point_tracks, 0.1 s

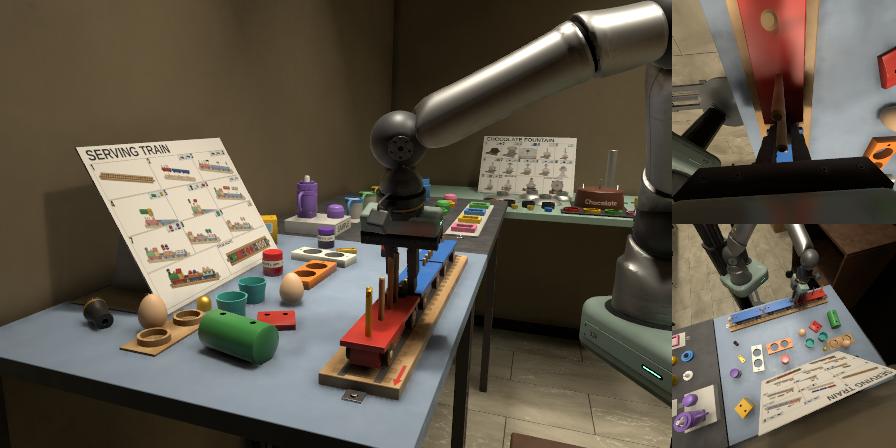R 102 89 789, 8 90 43, -94 -8 34, 17. Camera 318, 1 -98 -20
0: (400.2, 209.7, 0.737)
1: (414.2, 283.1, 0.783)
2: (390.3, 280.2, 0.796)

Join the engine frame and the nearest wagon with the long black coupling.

0: (399.9, 210.1, 0.737)
1: (419.0, 284.1, 0.780)
2: (385.6, 279.8, 0.798)
